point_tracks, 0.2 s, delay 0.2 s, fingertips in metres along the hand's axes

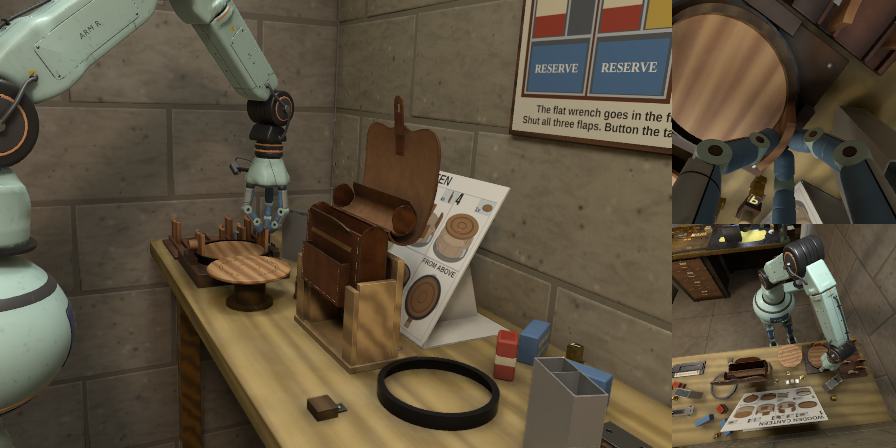R -151 4 1251, -7 97 22, 87 -5 49, 9, tips 0 -13 147, 10 6 147, -10 6 146. Base. Camera 377, 4 -97 -23
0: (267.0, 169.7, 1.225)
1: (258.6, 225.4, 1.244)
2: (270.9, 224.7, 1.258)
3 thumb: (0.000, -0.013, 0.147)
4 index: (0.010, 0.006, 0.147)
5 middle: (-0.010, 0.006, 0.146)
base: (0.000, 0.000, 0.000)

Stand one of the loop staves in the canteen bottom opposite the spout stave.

0: (267.0, 171.4, 1.226)
1: (260.4, 226.9, 1.247)
2: (269.0, 226.4, 1.257)
3 thumb: (0.000, -0.008, 0.145)
4 index: (0.008, 0.003, 0.145)
5 middle: (-0.010, 0.004, 0.146)
